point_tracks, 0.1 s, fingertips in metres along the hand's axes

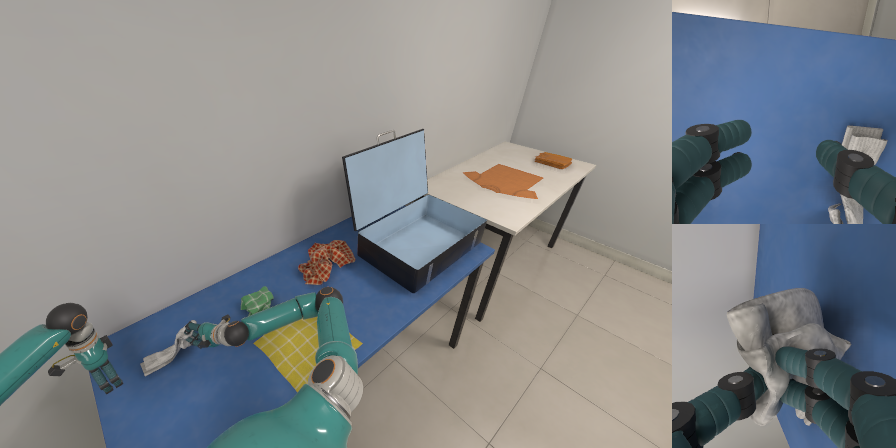R -497 381 1102, -83 20 52, 44 82 38, 1, tips 0 -15 145, 12 3 145, -12 2 146. L -600 406 856, 2 82 57, -70 -40 60, 40, tips 0 29 146, 12 -28 146, -12 -28 146. Base. Camera 1011, -1 -83 -56
0: (211.9, 333.5, 1.040)
1: (188.0, 332.4, 1.098)
2: (191.6, 336.5, 1.106)
3 thumb: (0.000, -0.015, 0.145)
4 index: (0.012, 0.003, 0.145)
5 middle: (-0.012, 0.002, 0.146)
10: (89.1, 348.8, 0.788)
11: (106.3, 368.3, 0.874)
12: (112.7, 383.8, 0.838)
13 thumb: (0.000, 0.029, 0.146)
14 index: (0.012, -0.028, 0.146)
15 middle: (-0.012, -0.028, 0.146)
base: (0.000, 0.000, 0.000)

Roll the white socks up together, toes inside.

0: (211.2, 336.5, 1.038)
1: (185.7, 334.2, 1.092)
2: (189.1, 338.1, 1.100)
3 thumb: (0.000, 0.019, 0.125)
4 index: (0.012, -0.022, 0.131)
5 middle: (-0.012, -0.023, 0.130)
10: (89.2, 348.8, 0.788)
11: (106.4, 368.3, 0.874)
12: (112.7, 383.9, 0.838)
13 thumb: (0.000, 0.030, 0.145)
14 index: (0.012, -0.029, 0.146)
15 middle: (-0.012, -0.029, 0.146)
